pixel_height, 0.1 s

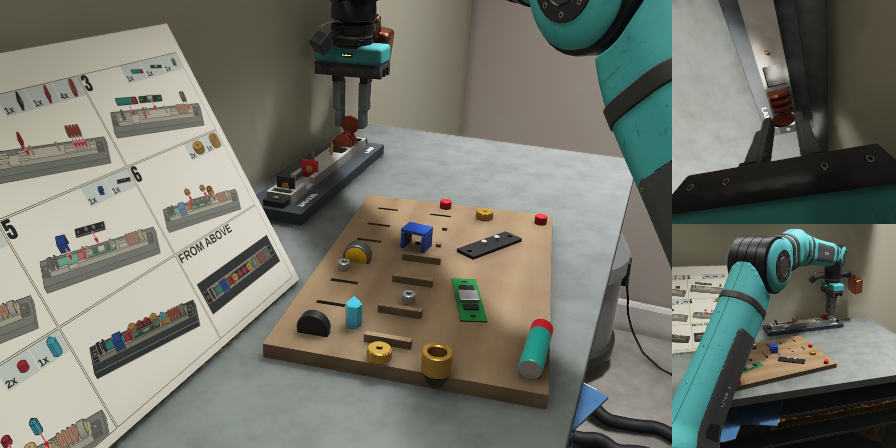R 27 288 1084, 0 100 0, -93 0 38, 28. Camera 358, 0 40 92, 100 -1 0

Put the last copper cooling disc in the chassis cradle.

R350123061500500500495
